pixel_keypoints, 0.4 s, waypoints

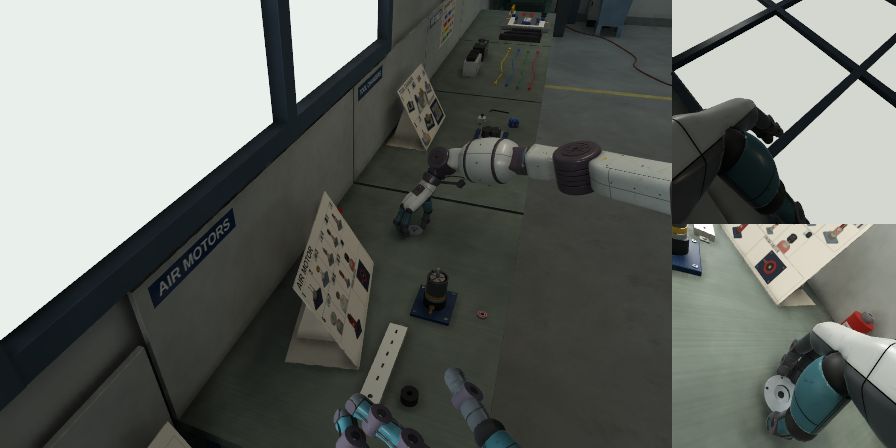R 271 13 1679, 2 82 58, -89 28 -36, 52, tips 21 19 153, 34 92 154, 9 91 154. L 74 167 459, -51 -62 60, 76 0 65, 119, tips 21 14 152, 30 -130 154, 6 -130 154. Base. Camera 1003, -2 -82 -58

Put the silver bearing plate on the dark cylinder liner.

R579459497583499496570506499t501510499i500495500m500496499 L665900501 B500500500
